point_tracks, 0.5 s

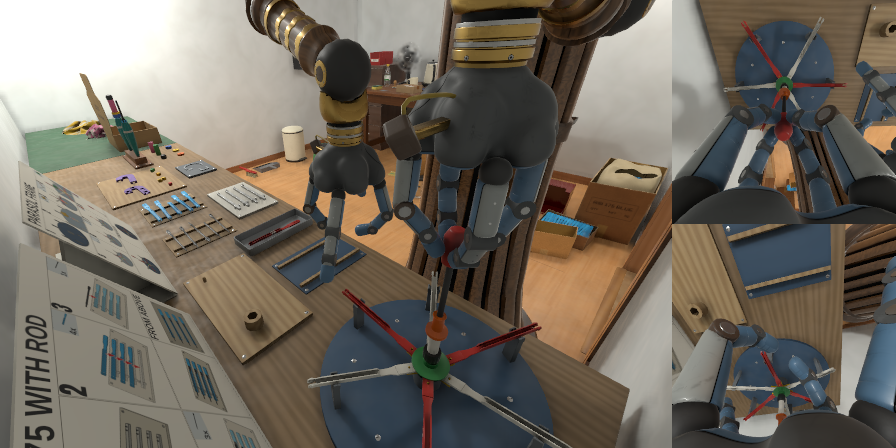R 24 17 588, 5 85 53, 97 9 -24, 27, tips 0 -23 162, 146 0 157, 0 23 163, -146 0 158. L 134 22 341, 5 85 53, -100 0 8, 19, tips 0 18 179, 19 0 178, 0 -20 179, -19 0 179. Base. Camera 484, -5 -85 -53
0: (345.3, 174.2, 0.525)
1: (335.4, 230.4, 0.594)
2: (358.9, 232.8, 0.583)
3: (0.000, -0.023, 0.162)
4: (0.146, 0.000, 0.157)
5: (0.000, 0.023, 0.163)
6: (-0.146, 0.000, 0.158)
10: (473.7, 136.0, 0.277)
11: (435.6, 242.3, 0.342)
12: (470.8, 242.3, 0.339)
13: (0.000, 0.018, 0.179)
14: (0.019, 0.000, 0.178)
15: (0.000, -0.020, 0.179)
16: (-0.019, 0.000, 0.179)
base: (0.000, 0.000, 0.000)

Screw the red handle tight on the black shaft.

0: (345.3, 174.2, 0.525)
1: (335.3, 230.4, 0.594)
2: (359.0, 232.9, 0.583)
3: (0.000, -0.024, 0.163)
5: (0.000, 0.023, 0.162)
10: (474.5, 136.9, 0.279)
11: (446.4, 237.5, 0.351)
12: (462.6, 247.8, 0.333)
13: (0.002, 0.004, 0.171)
14: (-0.003, -0.001, 0.165)
15: (0.000, 0.004, 0.165)
16: (0.003, -0.001, 0.166)
